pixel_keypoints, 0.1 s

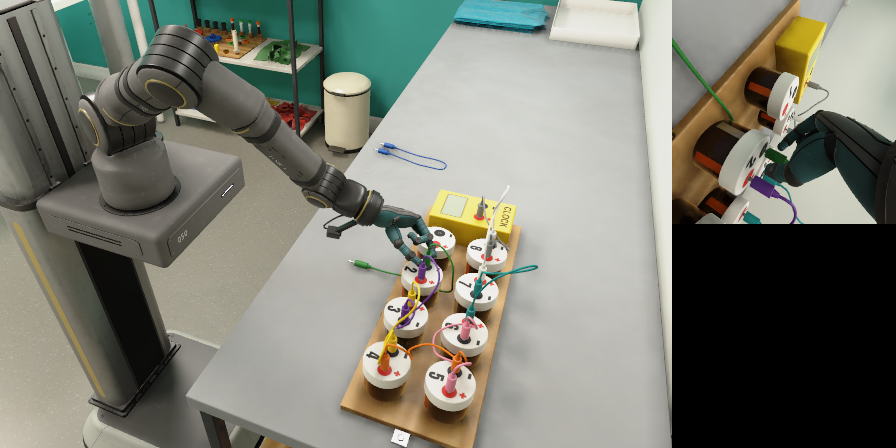R 156 57 931, 51 83 -21, 79 -37 49, 12, tips 13 23 105, 13 58 106, 6 36 57. Base. Camera 730, -1 -78 -63

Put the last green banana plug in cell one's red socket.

R550462501578552499594539502t500499500i500500500m499500504 B500500500
